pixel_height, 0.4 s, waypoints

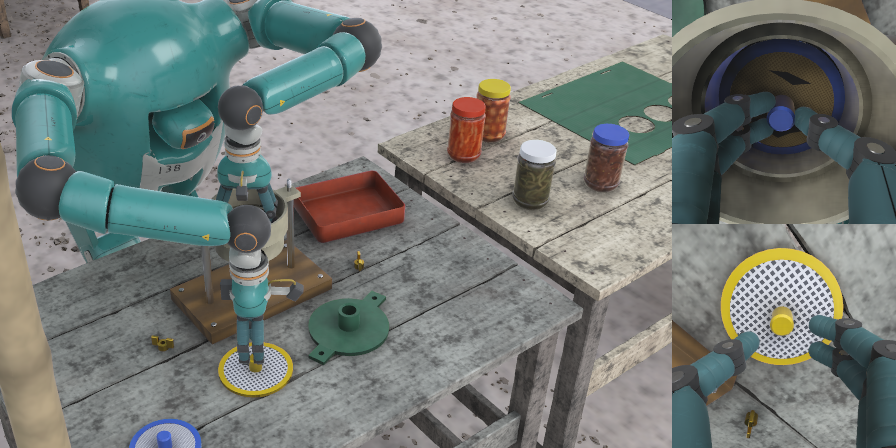R -127 1050 1121, 0 100 0, 2 0 -100, 38, tips 0 -28 145, 12 27 146, -12 27 147. L -147 954 1320, 0 100 0, -100 0 2, 14, tips 0 16 145, 12 -15 147, -12 -15 146. Base. Camera 1110, 1 58 81, 100 -1 0

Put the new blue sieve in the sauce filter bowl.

R217364078500500500501t500499500i500501500m500501500 L245200209500500500487t500493498i500505499m500504499 B500500500
